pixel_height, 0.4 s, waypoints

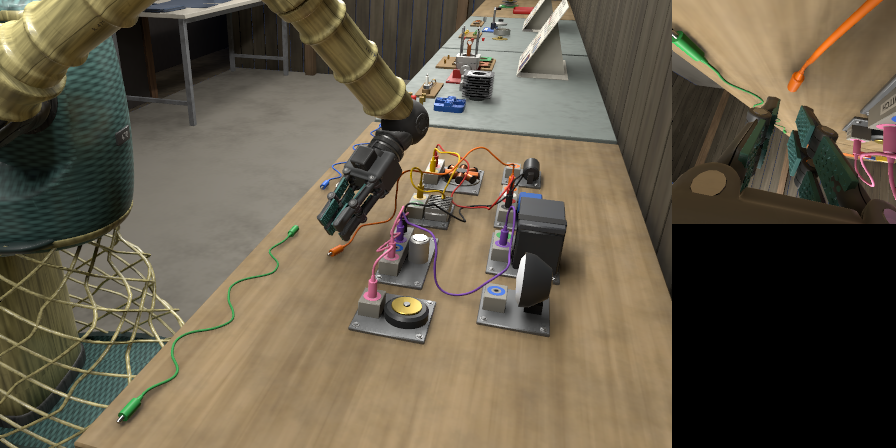R 4 440 902, -53 57 -62, 76 0 -65, 22. Base. Camera 501, 0 44 90, 100 0 0

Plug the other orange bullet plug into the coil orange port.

R337236032500501500500
